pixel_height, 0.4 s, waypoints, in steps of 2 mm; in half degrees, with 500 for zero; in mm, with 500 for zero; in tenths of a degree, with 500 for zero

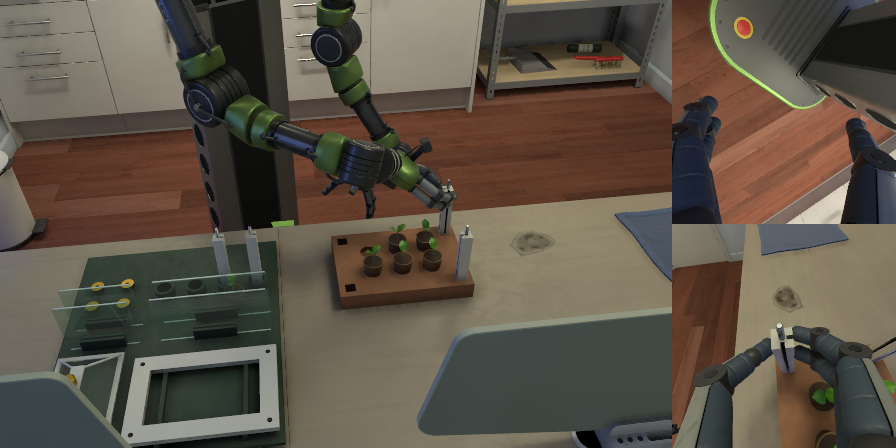R 203 750 1015, 80 59 4, 6 0 -100, 15, tips 0 -17 144, 12 15 145, -12 15 146. L 5 1079 1427, -31 94 13, -86 -34 38, 126, tips 0 75 145, 12 -74 147, -12 -74 147. Base. Camera 1640, -2 63 78, 100 3 0

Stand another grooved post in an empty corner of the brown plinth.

R444196441500500500486t500501500i500499500m500499500 L347202281500500500500 B500500500
